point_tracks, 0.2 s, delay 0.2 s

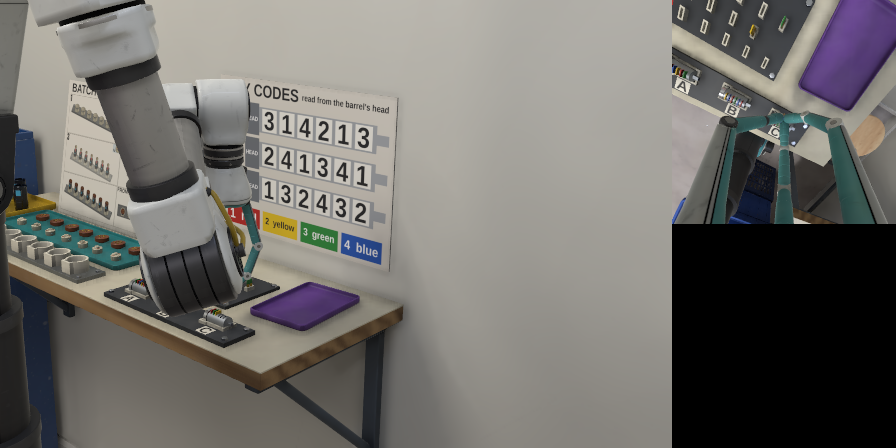R -173 104 1272, -3 95 30, 77 21 -61, 0, tips 0 -7 199, 5 3 199, -5 3 199. Camera 524, 3 -96 -28
0: (223.5, 216.3, 1.236)
1: (220.3, 287.8, 1.278)
2: (229.0, 291.2, 1.266)
3: (0.000, -0.007, 0.199)
4: (0.005, 0.003, 0.199)
5: (-0.005, 0.003, 0.199)

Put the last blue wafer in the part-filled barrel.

0: (219.9, 225.0, 1.217)
1: (216.5, 297.5, 1.258)
2: (225.5, 301.0, 1.246)
3: (0.000, -0.002, 0.197)
4: (-0.001, -0.001, 0.196)
5: (0.003, -0.002, 0.196)
